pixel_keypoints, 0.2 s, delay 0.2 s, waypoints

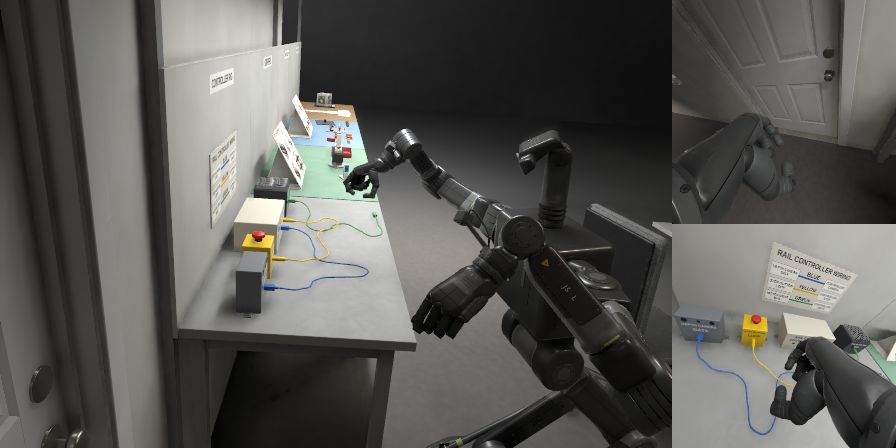R 70 -81 1522, -24 96 11, -90 -26 36, 15, tips 17 26 107, 17 68 108, 7 43 74, -10 40 66, -21 39 59. L 163 185 858, -30 80 52, 76 -13 64, 14, tips 17 -26 106, 17 -68 108, 6 -43 74, -10 -40 66, -22 -39 59. Base. Camera 1590, 7 -93 -36

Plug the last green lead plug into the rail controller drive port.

R531404500528463499515458501t500499500i500500500m500500500r500500500l500500500 L620580500597651500585659499 B504402469
